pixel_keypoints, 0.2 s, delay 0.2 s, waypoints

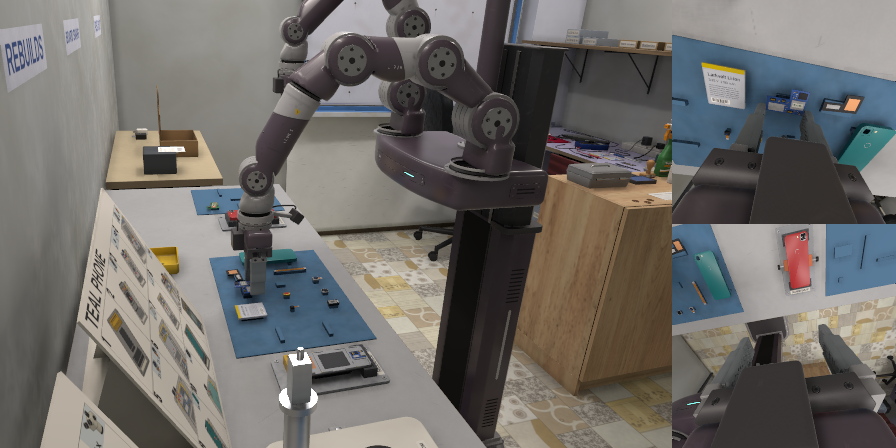R -115 -254 1359, -6 93 35, -32 -35 88, 94. L -166 117 1090, -7 93 35, -32 -35 88, 51. Base. Camera 534, 6 -93 -35

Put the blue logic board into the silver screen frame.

R456278500460357500449344500 L445512397439590401448614401 B501499500
